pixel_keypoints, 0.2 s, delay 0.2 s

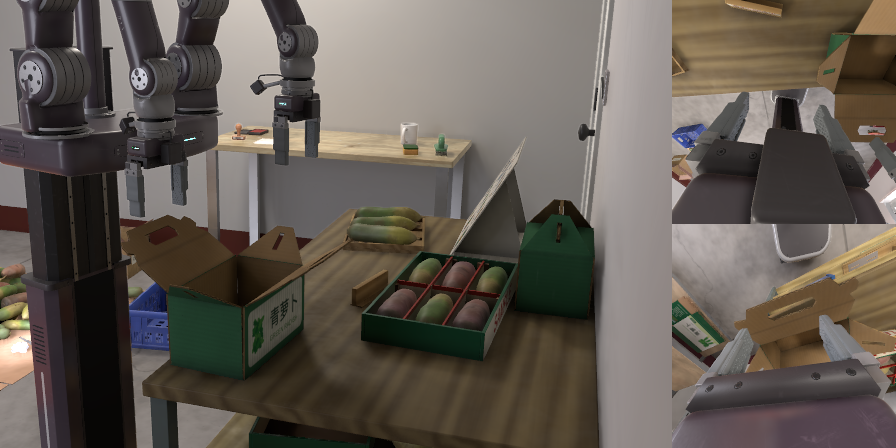R -318 -36 1386, -2 96 27, 53 -22 82, 94. L -79 -140 1567, -2 96 27, -53 22 -82, 94. Base. Camera 599, 2 -96 -27

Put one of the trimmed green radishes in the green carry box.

R320372492301482491344461494 L464311508448405510478393507 B500500500
